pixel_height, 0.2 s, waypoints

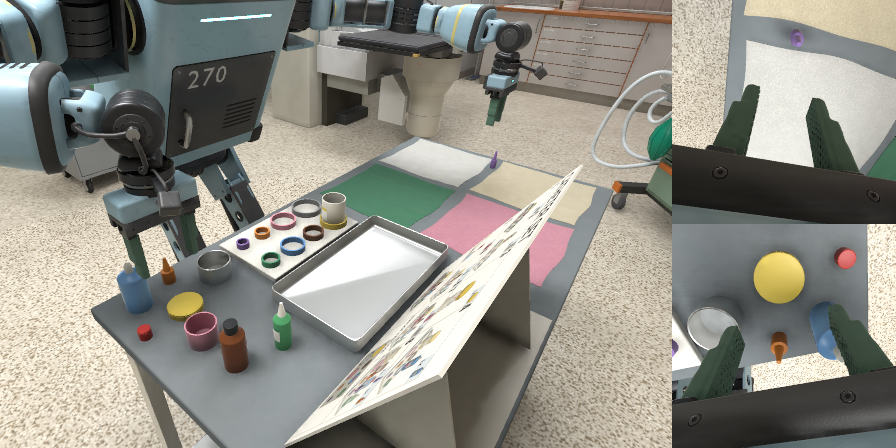R -246 374 480, -1 100 -1, -63 -1 -77, 70. L 448 337 1084, 0 100 0, -63 0 -78, 40. Base. Camera 472, 1 54 84, 100 -3 0

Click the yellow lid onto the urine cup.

R176272073 L493118136 B500500500
